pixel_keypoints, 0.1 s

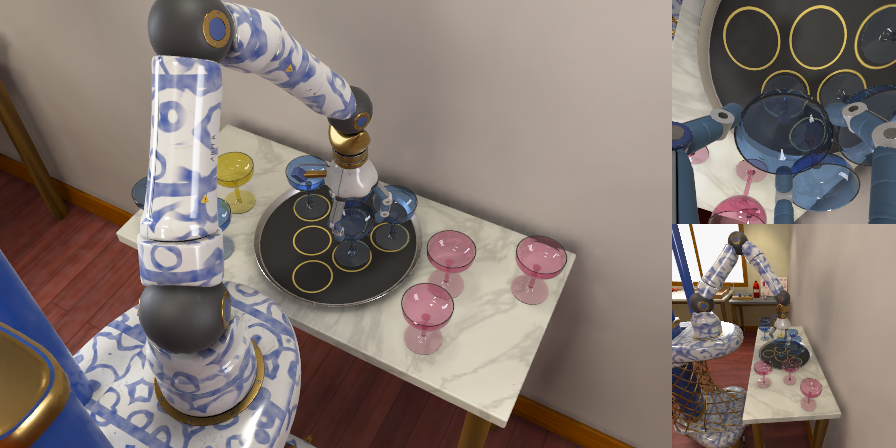R 30 -13 1191, 4 66 75, 48 -67 56, 79, tips 0 -48 146, 41 24 146, -41 24 146. Base. Camera 1011, -3 -66 -75

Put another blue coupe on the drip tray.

R514424505504515508525470501t500511498i486491498m514492497 B500500500
